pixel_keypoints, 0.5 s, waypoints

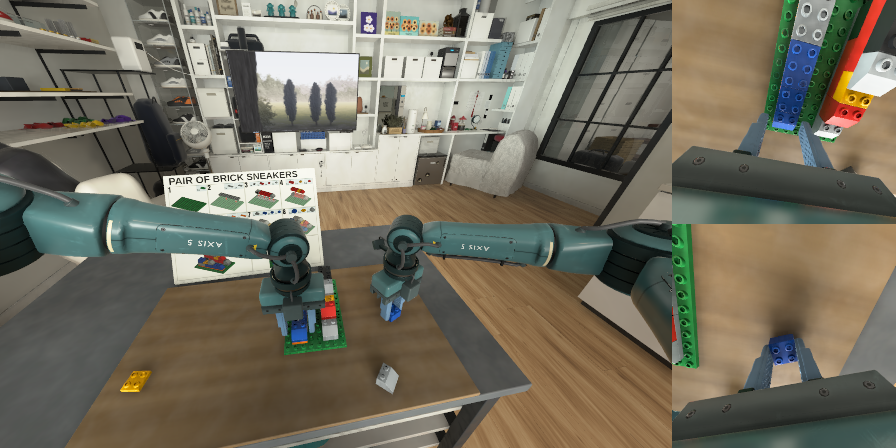R 130 200 524, 0 87 50, 82 -28 49, 31. L -77 209 458, 0 87 50, 99 -7 11, 44. Base. Camera 463, 0 -86 -50

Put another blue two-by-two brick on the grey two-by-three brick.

R555551477546615495552609467 L424584443447649450421653453 B500500500
